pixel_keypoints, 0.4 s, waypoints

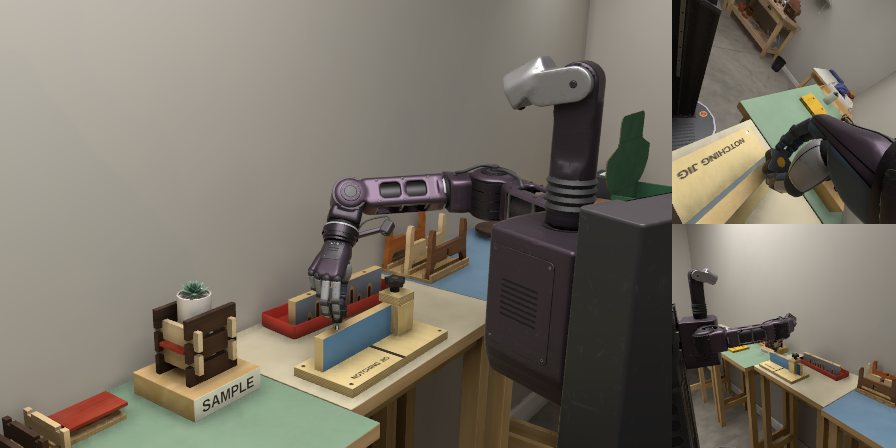R 1 148 1373, -1 96 27, -33 25 -91, 27, tips 13 19 104, 20 59 105, 5 58 105, -9 36 47, -18 35 42. Base. Camera 641, 1 -96 -28

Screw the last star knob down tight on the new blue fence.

R500532502503625497497635507t502517496i498491498m500491497r500500500l501499501 B500500500
